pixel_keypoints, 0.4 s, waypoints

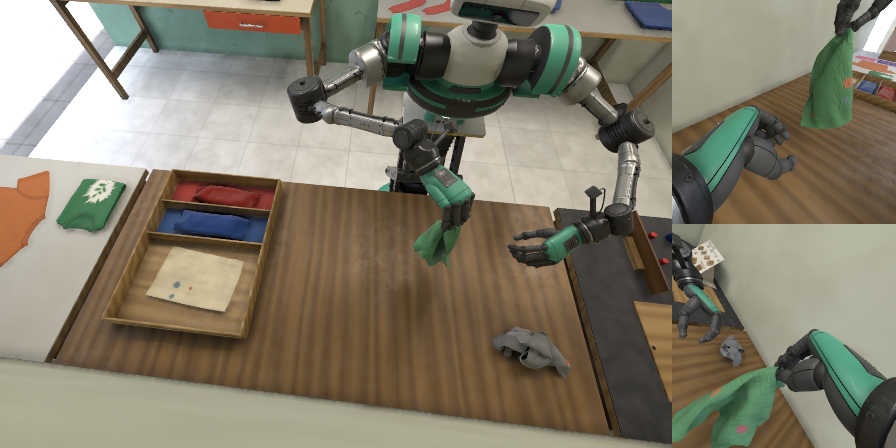R 274 -10 685, 25 73 64, 53 44 -72, 0, tips 16 43 124, 23 55 127, 7 44 124, -13 47 121, -27 49 109. L 498 53 827, -58 4 81, 61 -64 47, 26, tips 15 -26 124, 21 -68 125, 4 -67 125, -12 -68 122, -28 -70 109. Base. Camera 962, 1 -48 -88

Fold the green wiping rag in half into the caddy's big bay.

R624374465618441479627445481t503532482i496478490m498493496r500500500l500500500 L726525516681502513671518515t500500500i500499500m500500500r500500500l501500500 B500500500
